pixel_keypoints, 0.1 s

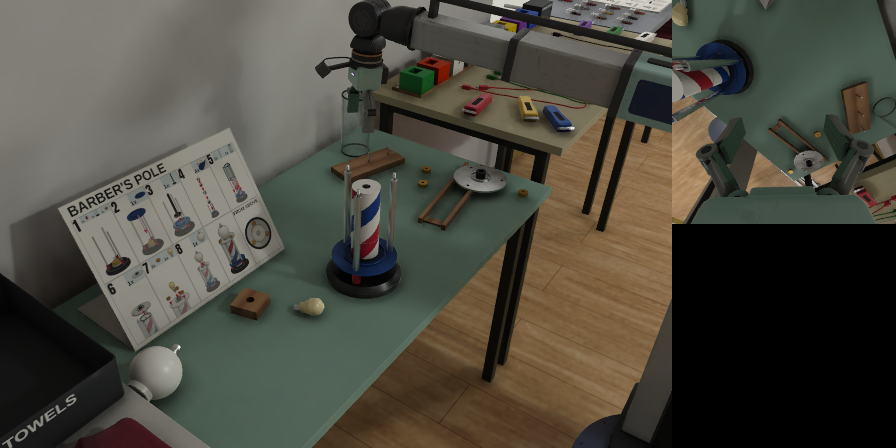R 52 -223 1421, -8 84 54, -28 -54 79, 96. Base. Camera 893, 0 -83 -56

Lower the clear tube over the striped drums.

R529257544525349544521317543 B500500500
